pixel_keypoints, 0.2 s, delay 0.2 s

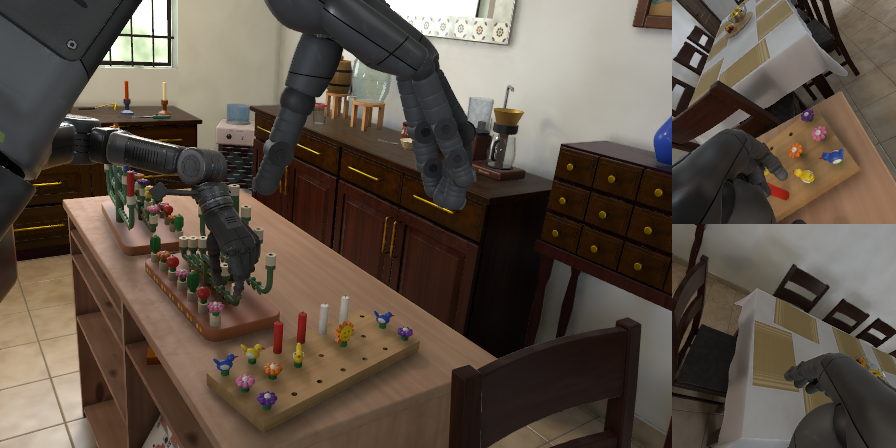R 13 -29 391, -9 94 33, 98 2 19, 96, tips 15 -12 123, 21 106 124, 4 106 125, -13 107 122, -28 104 102. L -198 111 1066, -8 94 34, -71 -29 64, 27, tips 15 -18 124, 15 -76 125, 7 -44 74, -10 -41 64, -22 -39 59. Base. Camera 637, 8 -94 -34

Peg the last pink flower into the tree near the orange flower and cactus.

R539150499433430500601439500 L404531436398618445408638431t500500500i500501500m500500500r500501501l500500500 B500500500
